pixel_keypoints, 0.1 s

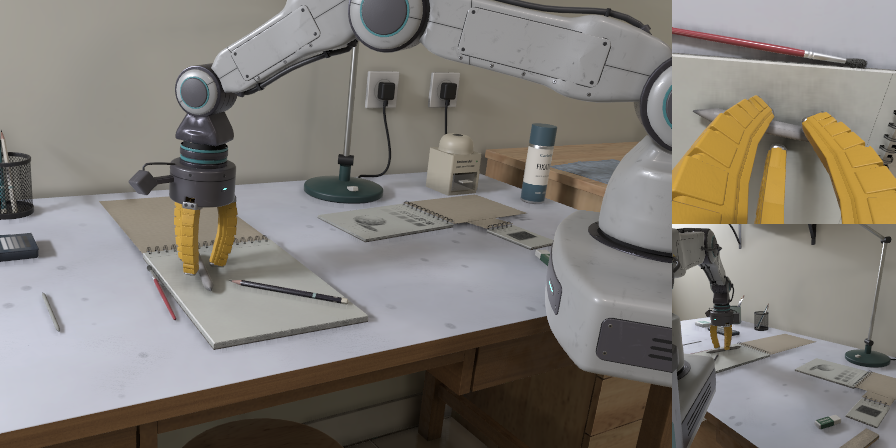R -194 55 1005, -10 94 31, -75 -28 60, 30. Camera 400, 7 -95 -31

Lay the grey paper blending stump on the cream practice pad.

R367445503373574504353559501
